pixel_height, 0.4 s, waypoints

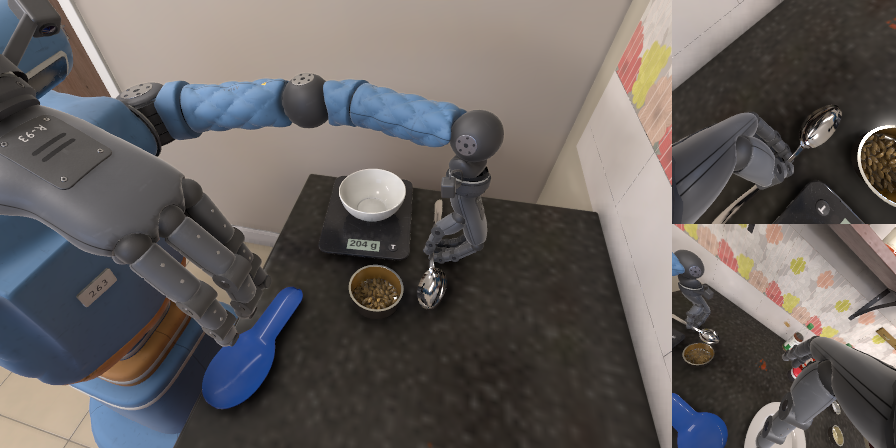R -132 221 164, 0 100 0, 94 0 -34, 96, tips 17 -13 122, 29 106 124, 6 107 125, -18 107 121. L 142 524 406, -57 82 9, -74 -56 37, 0, tips 17 -41 123, 24 -54 125, 6 -54 124, -13 -54 121. Camera 549, -5 74 68, 100 6 0

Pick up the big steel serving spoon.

R181268327 L434243044500500500501t504471485i498520491m500508495r500504498
